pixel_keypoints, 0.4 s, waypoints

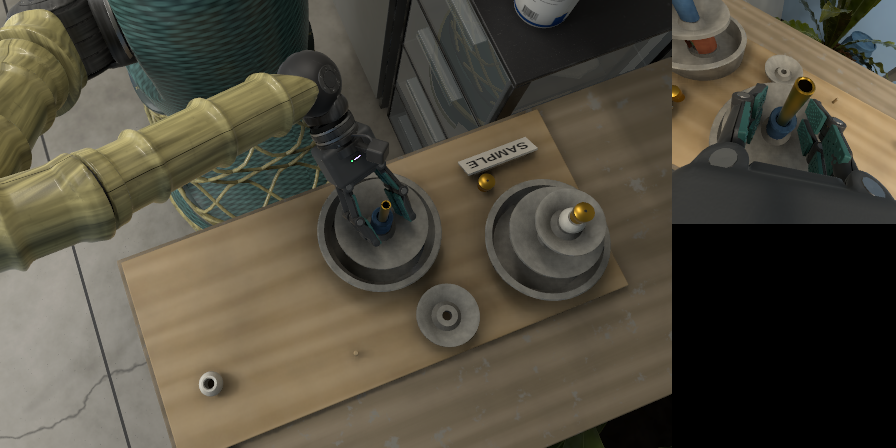R 71 -7 899, 47 77 44, -81 57 -15, 52. Camera 1800, 0 -26 -97

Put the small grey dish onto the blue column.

R518388437577470443536514441
